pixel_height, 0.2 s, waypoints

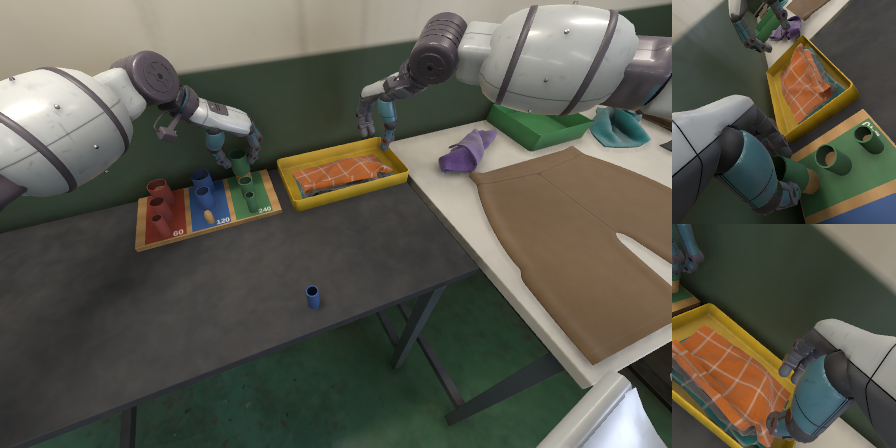R 98 402 645, 0 100 0, -53 0 85, 52, tips 21 22 153, 30 94 154, 6 94 154. L -240 437 602, -9 97 20, -89 1 -46, 35, tips 22 -28 153, 30 -82 155, 5 -85 155. Head -32 49. Camera 530, 0 75 66, 100 0 0

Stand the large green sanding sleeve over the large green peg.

R374135128500500500501t500500500i500500500m500499500 L239159088500500500485t500491499i500505499m500505499
